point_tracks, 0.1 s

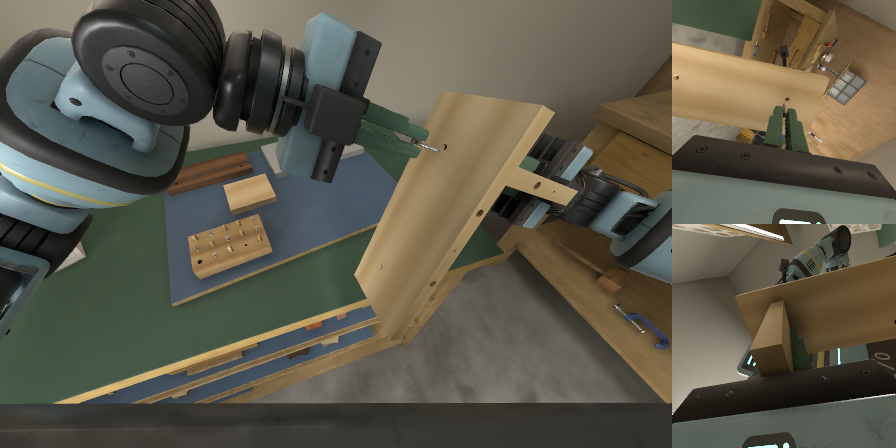R 175 -67 287, -89 -13 -43, -34 84 43, 18. L 73 -84 251, 90 14 42, 34 -83 -44, 6. Base. Head 0 50. Camera 467, 0 -64 -77
0: (543.2, 185.1, 0.339)
1: (497.7, 148.1, 0.279)
2: (478.1, 179.1, 0.295)
10: (292.5, 96.9, 0.201)
11: (414.4, 126.0, 0.246)
12: (402.3, 151.7, 0.257)
base: (0.000, 0.000, 0.000)
head: (-0.001, 0.873)

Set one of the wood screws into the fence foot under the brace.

0: (542.8, 185.3, 0.338)
1: (493.3, 154.9, 0.281)
2: (482.7, 171.4, 0.290)
10: (292.8, 94.5, 0.201)
11: (413.5, 124.7, 0.247)
12: (402.5, 148.1, 0.258)
